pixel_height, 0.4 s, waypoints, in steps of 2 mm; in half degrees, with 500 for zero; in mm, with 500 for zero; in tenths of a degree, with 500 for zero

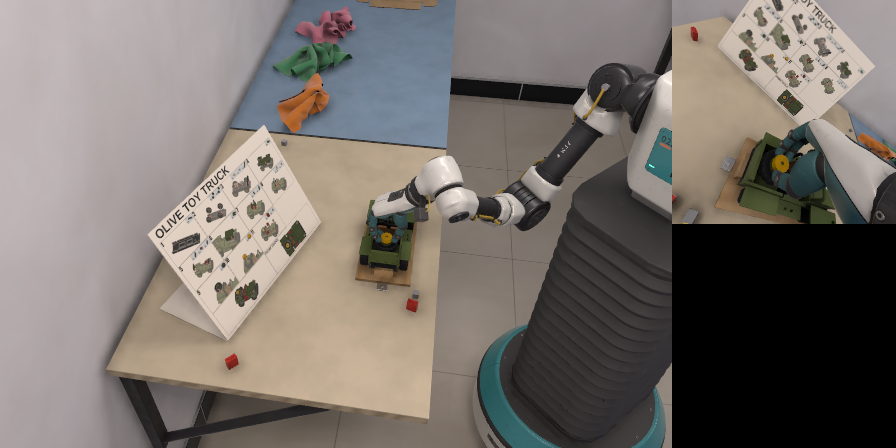R 110 988 969, 0 100 -1, -95 1 32, 18, tips 14 30 124, 24 63 125, 6 62 124, -9 40 61, -21 40 55. Base. Camera 1877, -1 70 72, 100 1 0

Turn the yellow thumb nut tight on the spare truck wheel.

R386236444501529500505t500497500i500504500m500504501r500500501l500500501 B500500499
